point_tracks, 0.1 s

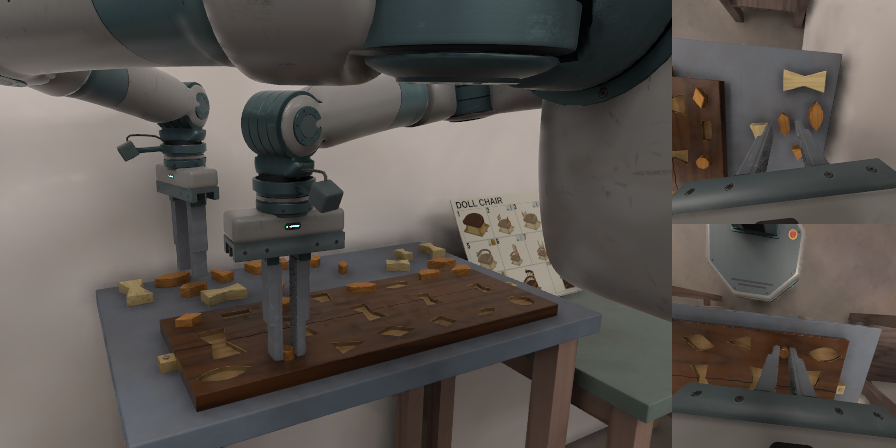R -59 144 617, -1 97 24, -90 10 -43, 16. L -238 69 858, 0 97 23, -66 -17 73, 41. Base. Camera 318, 0 -97 -23
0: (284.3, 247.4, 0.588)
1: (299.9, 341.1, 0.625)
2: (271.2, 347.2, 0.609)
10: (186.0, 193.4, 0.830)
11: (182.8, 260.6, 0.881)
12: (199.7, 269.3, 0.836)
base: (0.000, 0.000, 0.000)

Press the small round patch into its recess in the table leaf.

0: (283.6, 247.5, 0.588)
1: (305.0, 340.1, 0.628)
2: (264.4, 348.6, 0.605)
10: (187.0, 207.7, 0.836)
11: (184.9, 274.3, 0.883)
12: (199.4, 282.3, 0.844)
